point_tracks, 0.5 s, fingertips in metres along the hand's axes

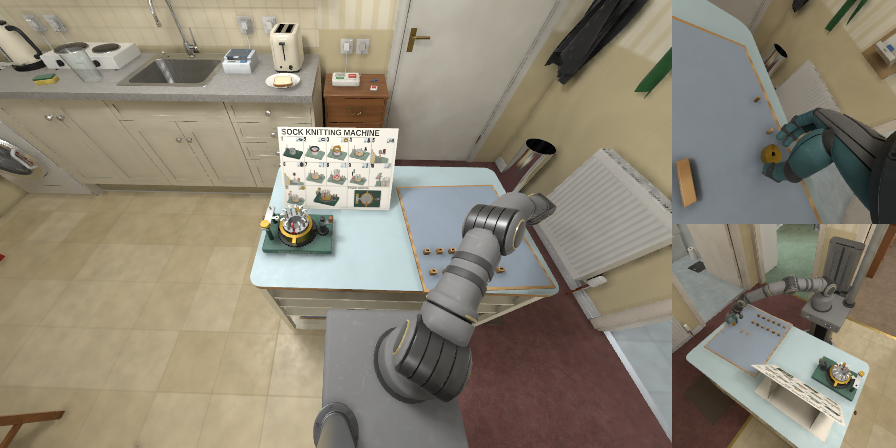R 637 9 810, 0 59 81, 85 -43 31, 35, tips 13 15 105, 20 63 105, 6 63 105. Base. Camera 699, 0 -58 -81
0: (535.1, 203.9, 0.712)
1: (506.5, 229.0, 0.801)
2: (515.7, 222.3, 0.818)
3 thumb: (0.013, 0.015, 0.105)
4 index: (0.020, 0.063, 0.105)
5 middle: (0.006, 0.063, 0.105)
base: (0.000, 0.000, 0.000)

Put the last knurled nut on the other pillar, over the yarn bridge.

0: (531.9, 206.9, 0.724)
1: (503.9, 231.1, 0.813)
2: (513.1, 224.6, 0.830)
3 thumb: (0.012, 0.016, 0.105)
